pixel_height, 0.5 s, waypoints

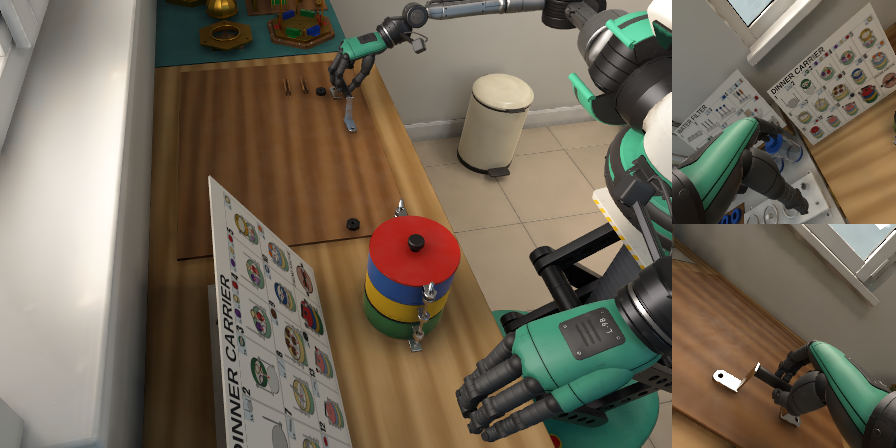R 38 723 1097, -32 94 -10, -91 -33 -24, 14, tips 15 32 124, 23 61 125, 7 61 126, -10 40 59, -21 40 54. L 195 487 232, 0 100 0, 98 0 18, 96, tips 15 12 123, 21 -106 124, 4 -106 125, -13 -107 122, -28 -104 102. Base. Camera 802, 2 74 67, 100 -2 0

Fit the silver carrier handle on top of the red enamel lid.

R349066158500501500486t501509498i499495499m500496498r500501497l500501498 L524386315 B500500500
